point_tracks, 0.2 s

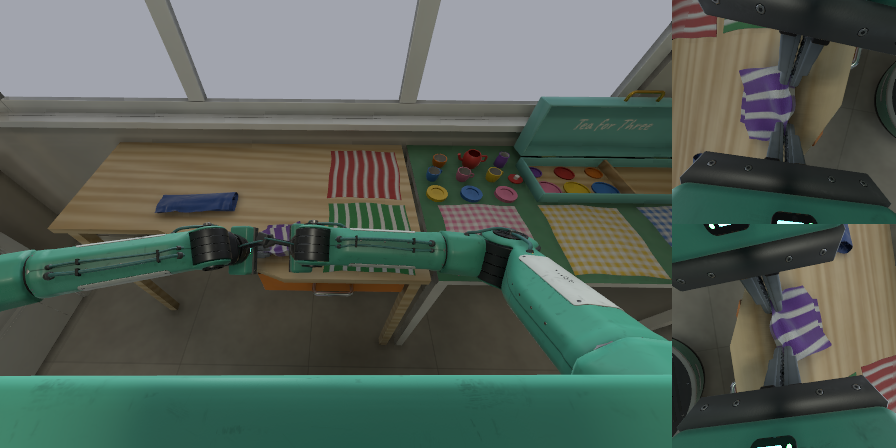R -116 71 722, -34 14 93, 0 -99 14, 3. L -193 76 725, 25 14 96, 0 99 -15, 4. Base. Head 0 52. Camera 1395, 0 -61 -79
0: (301.9, 246.9, 0.610)
1: (291.7, 253.5, 0.720)
2: (291.9, 245.0, 0.723)
10: (236.9, 249.0, 0.611)
11: (263.4, 255.6, 0.724)
12: (263.8, 246.7, 0.727)
base: (0.000, 0.000, 0.000)
head: (-0.002, 0.907)

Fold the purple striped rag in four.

0: (302.0, 251.4, 0.610)
1: (291.9, 256.0, 0.721)
2: (292.0, 248.0, 0.724)
10: (236.9, 253.3, 0.610)
11: (263.6, 257.6, 0.724)
12: (263.8, 249.8, 0.727)
